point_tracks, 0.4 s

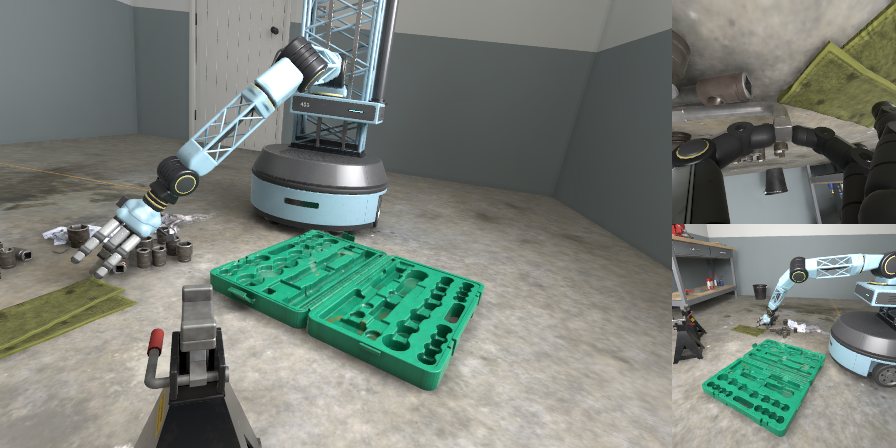R -598 81 987, -67 74 -1, 20 16 -97, 13, tips 0 -20 157, 30 107 170, 0 16 161, -30 100 174. Camera 528, 12 -94 -31
0: (136.6, 219.8, 0.988)
1: (107.8, 252.5, 1.003)
2: (102.9, 255.5, 0.970)
3: (0.000, -0.020, 0.157)
4: (0.030, 0.107, 0.170)
5: (0.000, 0.016, 0.161)
6: (-0.030, 0.100, 0.174)

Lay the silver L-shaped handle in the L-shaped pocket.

0: (135.2, 198.4, 1.022)
1: (99.3, 229.1, 1.004)
2: (96.3, 228.4, 0.985)
3: (0.000, -0.008, 0.151)
4: (0.030, 0.097, 0.176)
5: (0.000, -0.005, 0.148)
6: (-0.030, 0.095, 0.176)
